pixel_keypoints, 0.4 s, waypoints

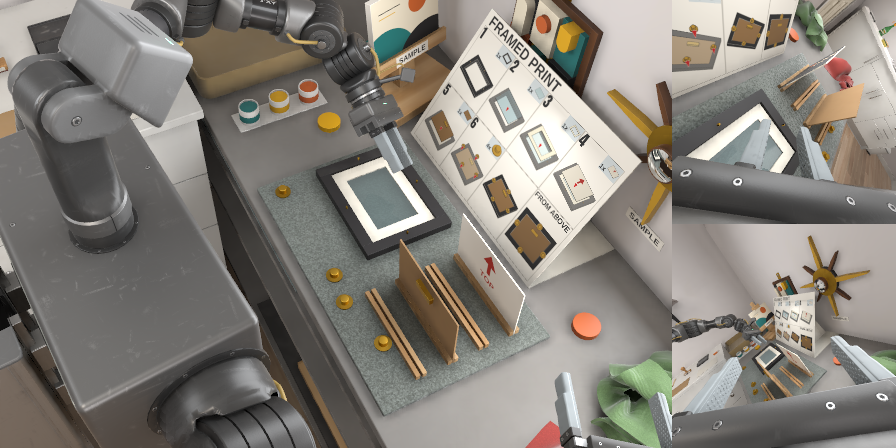R 316 197 887, 4 -70 71, 96 23 17, 110. L 116 -110 1391, 46 89 4, -46 27 -85, 33. Base. Camera 1165, 0 -60 -80

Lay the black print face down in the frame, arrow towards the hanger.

R797882500 L563349492579447496601433484 B500500500
